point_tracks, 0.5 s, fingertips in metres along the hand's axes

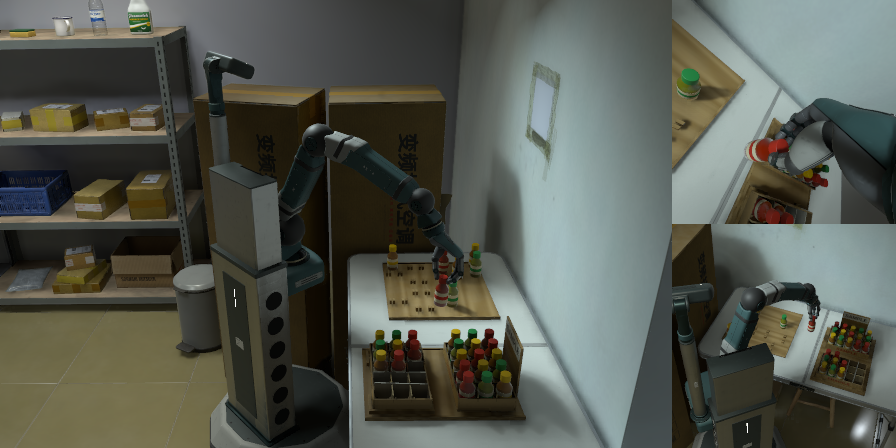R 313 155 1730, -19 94 28, 96 23 -14, 20, tips 15 30 124, 21 65 125, 4 63 126. Base. Camera 1063, -2 -91 -41
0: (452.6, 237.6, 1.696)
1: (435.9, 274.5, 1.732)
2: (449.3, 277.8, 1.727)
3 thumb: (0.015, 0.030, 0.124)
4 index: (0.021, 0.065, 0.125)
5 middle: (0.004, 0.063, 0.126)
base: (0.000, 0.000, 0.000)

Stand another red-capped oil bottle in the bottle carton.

0: (432.3, 255.6, 1.595)
1: (416.4, 293.4, 1.638)
2: (424.8, 296.7, 1.630)
3 thumb: (0.016, 0.039, 0.122)
4 index: (0.021, 0.059, 0.124)
5 middle: (0.004, 0.060, 0.124)
